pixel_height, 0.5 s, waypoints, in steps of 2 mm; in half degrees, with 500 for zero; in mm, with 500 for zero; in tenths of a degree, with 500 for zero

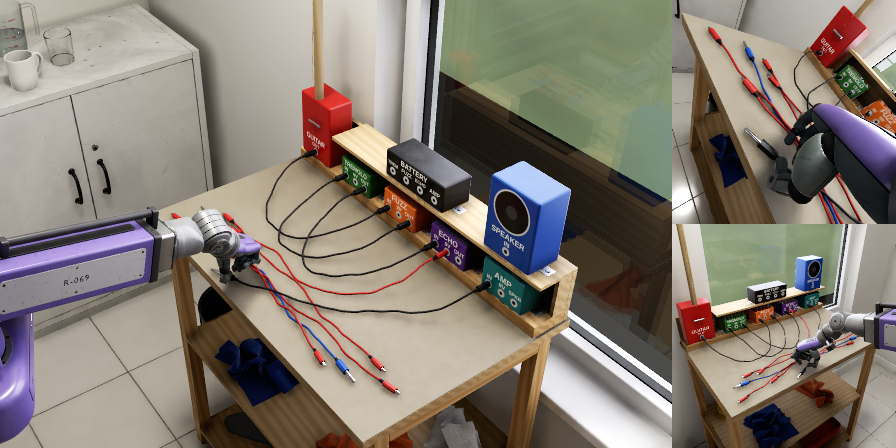R -220 1194 1394, -3 100 1, 38 1 93, 6, tips 18 30 103, 18 66 105, 7 36 87, -9 31 78, -18 33 70. Base. Camera 2053, 0 61 80, 100 0 0

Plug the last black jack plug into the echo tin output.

R232281418500501500499t500501500i500500500m499500500r500500500l500500500 B500500500
